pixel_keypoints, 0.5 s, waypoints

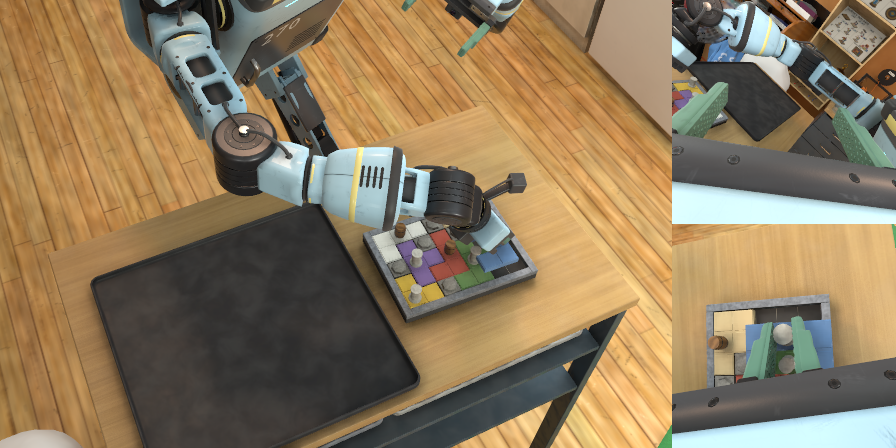R 272 13 1339, 51 25 82, 50 69 -52, 17. L 168 -331 1338, -59 68 -44, -77 -64 4, 110. Base. Camera 1984, 0 -61 -79

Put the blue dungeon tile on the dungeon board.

R639478504662501500670513507 L636147500 B500500500
